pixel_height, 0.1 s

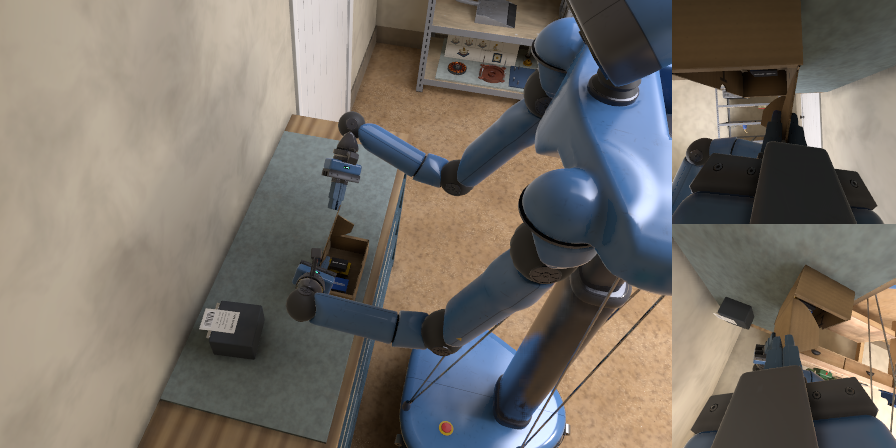R -1 1162 996, -21 66 -72, 89 44 14, 5. L -33 1203 838, 18 47 87, -93 -21 31, 10. Base. Camera 1336, 0 78 62, 100 0 0

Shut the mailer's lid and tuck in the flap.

R335207180521480527495 L326263127509500528490 B500500500
